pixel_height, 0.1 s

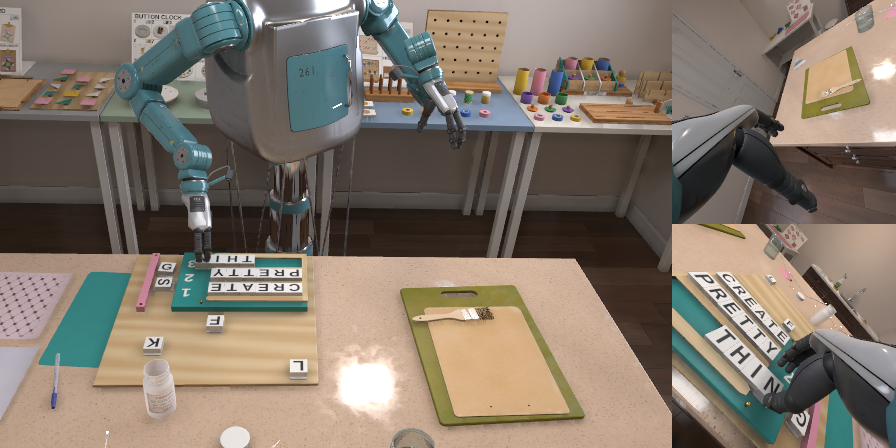R -272 891 1247, 0 100 0, 17 0 -99, 45, tips 15 16 125, 22 76 126, 4 76 125. L 291 670 1473, 0 100 0, -67 0 74, 96, tips 15 12 123, 21 -106 124, 4 -106 125. Base. Camera 960, 3 54 84, 100 -5 0

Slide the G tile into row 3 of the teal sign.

R200249071500473500501t500499500i500500500m500501500 L437135290500500500500 B500500500
